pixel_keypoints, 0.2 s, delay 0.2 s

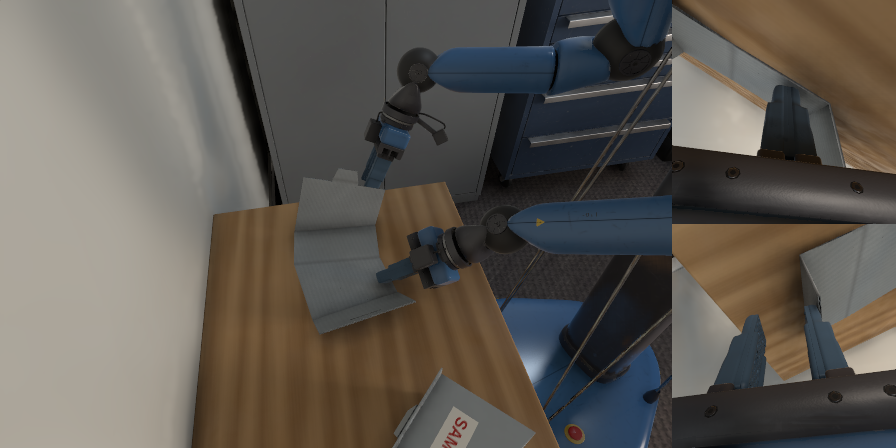R 69 -86 864, -34 82 47, 2 50 -86, 36. L 90 94 785, -76 39 52, 25 92 -31, 0. Base. Camera 673, -8 -66 -74

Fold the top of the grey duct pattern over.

R555379537527451526531468518 L607543503551587503547567505 B500500500
